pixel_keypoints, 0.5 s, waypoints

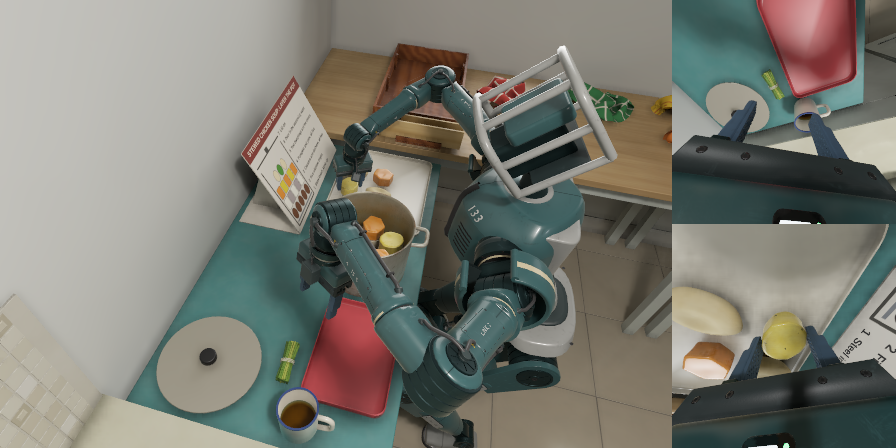R 43 -127 1429, -8 56 82, -96 17 -21, 59. L -36 147 889, -16 76 63, 63 57 -52, 74. Base. Camera 985, 3 -69 -73

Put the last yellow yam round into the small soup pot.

R519363442524403447503410445 L490545500496633500467586500 B500500500
